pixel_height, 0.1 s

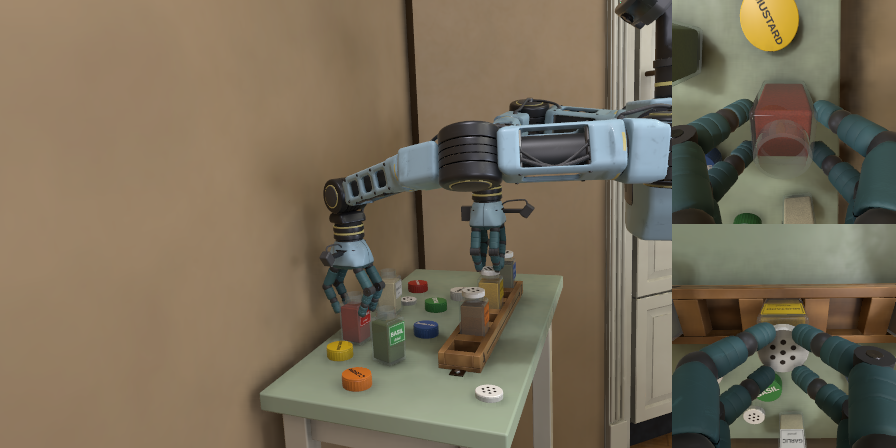R 298 302 1159, 1 100 0, -44 0 -90, 11, tips 20 -13 130, 19 14 130, -19 14 130, -19 -15 130. L 11 347 1085, 0 100 -1, -82 1 57, 40, tips 18 27 130, 19 -29 131, -19 -29 131, -19 28 131. Base. Camera 420, -1 17 99, 100 7 0

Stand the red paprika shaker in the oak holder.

R488263119500500500489t499512495i500483492m500483492r500517492 L354304073500500500485t500485496i500525492m500525492r500475492 B500500500
